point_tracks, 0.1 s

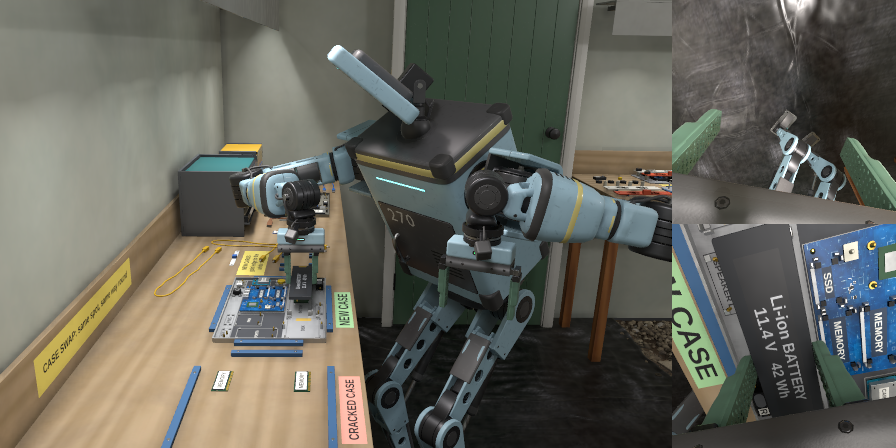R -84 132 1454, -1 96 28, -100 0 -2, 52. L 252 147 1072, -1 96 28, -90 -13 41, 110. Base. Camera 591, 1 -96 -28
0: (300.3, 230.0, 1.420)
1: (315.2, 277.2, 1.455)
2: (285.8, 277.1, 1.453)
10: (480.8, 241.1, 1.038)
11: (440.1, 298.1, 1.098)
12: (512.5, 311.7, 1.045)
base: (0.000, 0.000, 0.000)

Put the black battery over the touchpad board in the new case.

0: (300.2, 230.8, 1.421)
1: (314.4, 278.0, 1.456)
2: (286.5, 277.9, 1.454)
10: (480.8, 241.0, 1.038)
11: (440.2, 298.1, 1.098)
12: (512.6, 311.6, 1.045)
